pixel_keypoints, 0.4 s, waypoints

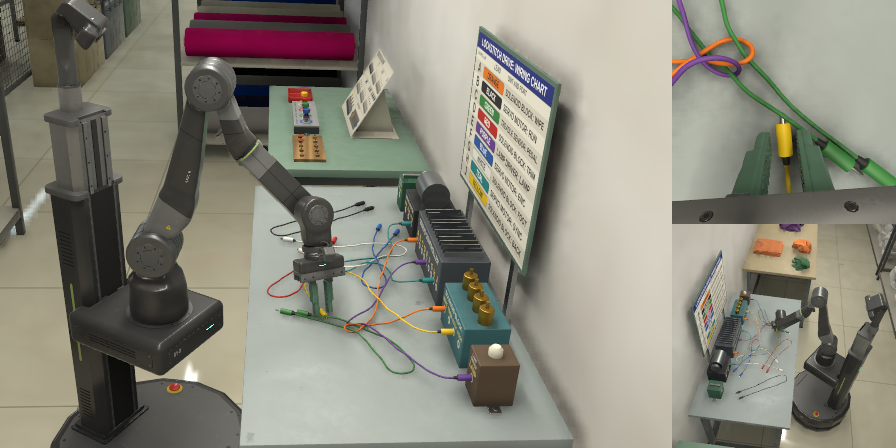R -31 195 1674, 8 98 16, -91 14 -39, 21. Base. Camera 921, 5 -90 -43

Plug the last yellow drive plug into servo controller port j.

R481551501490624499482627503 B500500500
